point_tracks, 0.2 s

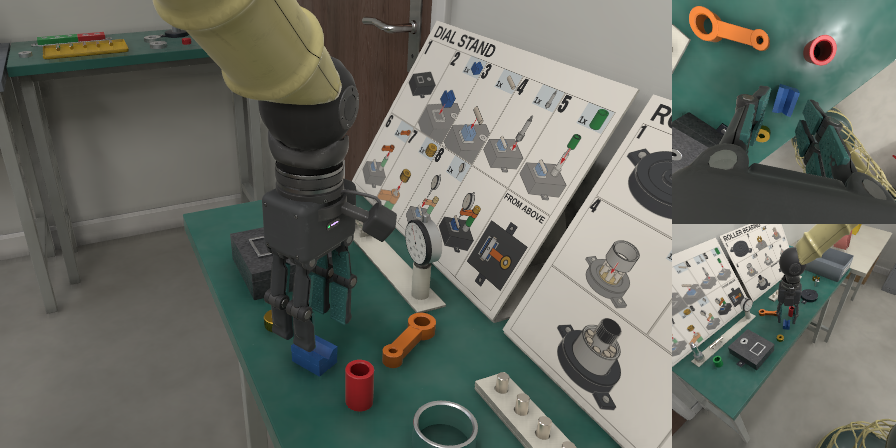R -25 94 661, 0 88 48, -63 37 -68, 46. Camera 460, -1 -88 -48
0: (309.4, 211.7, 0.603)
1: (331.1, 298.7, 0.683)
2: (290.0, 328.0, 0.638)

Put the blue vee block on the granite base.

0: (311.9, 216.2, 0.604)
1: (334.8, 302.5, 0.684)
2: (293.7, 332.1, 0.640)
